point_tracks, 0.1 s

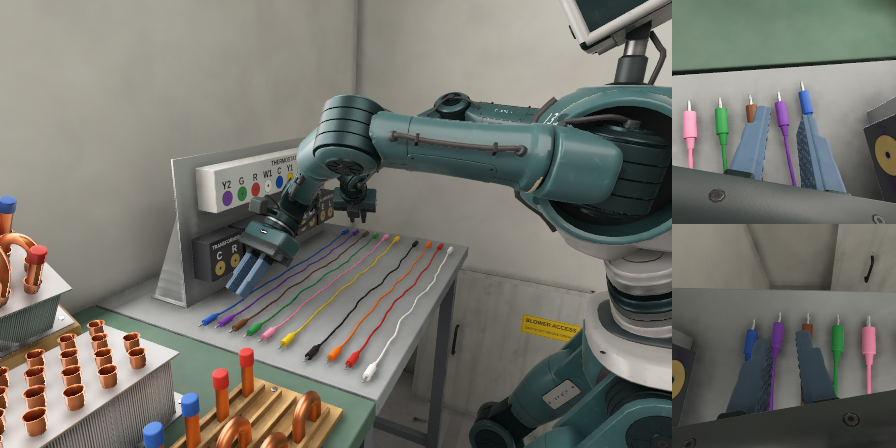R 62 -18 1214, 13 48 87, 98 6 -18, 21. L -174 114 772, -51 82 -27, -70 -21 68, 23. Base. Camera 1253, 2 -95 -30
0: (353.3, 193.9, 1.110)
1: (350.0, 216.4, 1.217)
2: (364.3, 217.2, 1.210)
10: (274.8, 231.7, 0.804)
11: (231.5, 282.9, 0.786)
12: (244.8, 290.5, 0.757)
base: (0.000, 0.000, 0.000)

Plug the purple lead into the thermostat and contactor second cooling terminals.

0: (348.2, 196.5, 1.125)
1: (347.5, 218.3, 1.233)
2: (361.5, 219.5, 1.223)
10: (265.6, 236.3, 0.809)
11: (223.5, 288.7, 0.785)
12: (238.2, 296.0, 0.758)
